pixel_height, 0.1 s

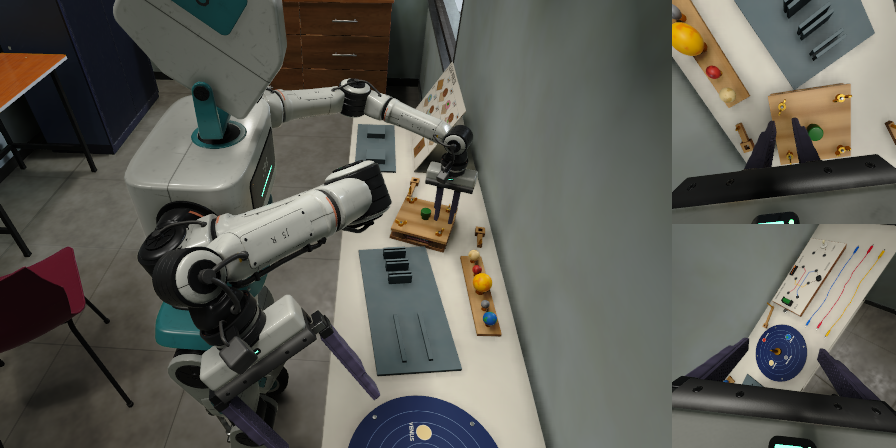R -17 583 283, 54 82 -19, -82 45 -36, 128. L 309 897 1034, 1 100 0, -92 1 39, 30. Base. Camera 986, 0 67 75, 100 1 0

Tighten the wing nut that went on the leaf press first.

R324417403 L444213090500447500500
